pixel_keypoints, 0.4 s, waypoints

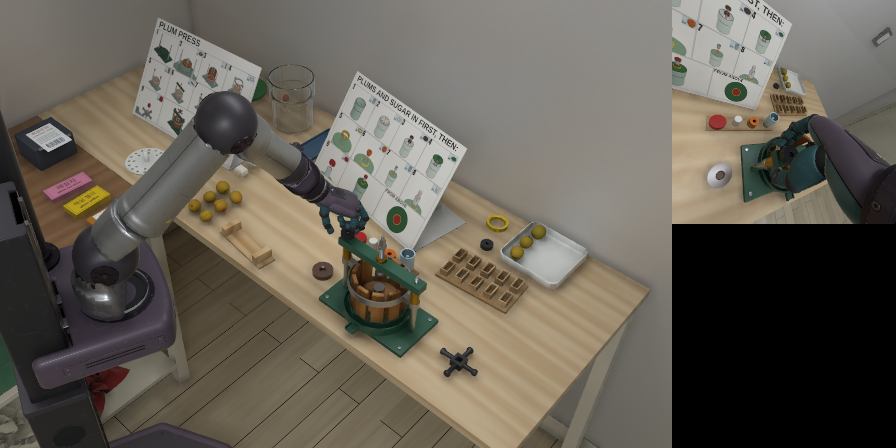R 12 8 1743, -1 73 69, 98 -12 14, 36, tips 16 24 124, 23 71 125, 8 79 127, -10 41 66, -21 39 60. Base. Camera 1391, 1 -73 -68

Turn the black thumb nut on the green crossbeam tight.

R519458487506521488528517488t499500500i501498500m498490497r500500499l500500500 B500500500
